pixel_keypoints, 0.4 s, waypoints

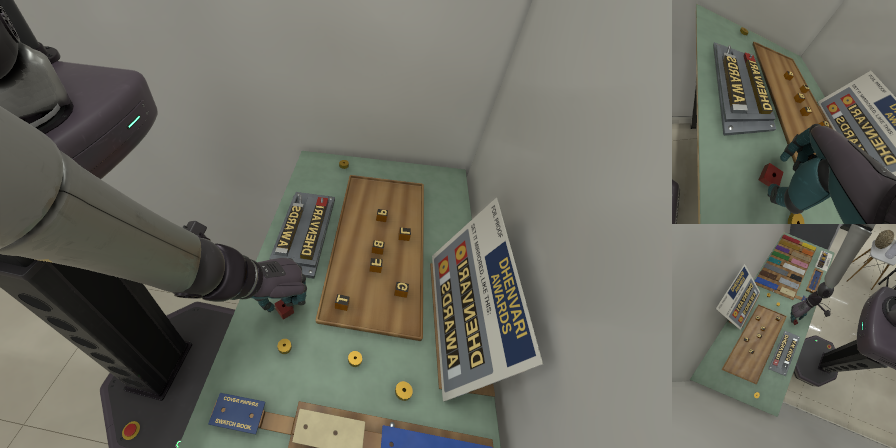R -99 139 642, -1 68 73, 81 -42 41, 21, tips 15 21 125, 16 72 126, 6 43 74, -10 40 66, -21 39 59. Base. Camera 610, 1 -68 -73

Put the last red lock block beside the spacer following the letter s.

R439555509438620510455605507t500500500i500500500m500500500r500500500l500500500 B500500500
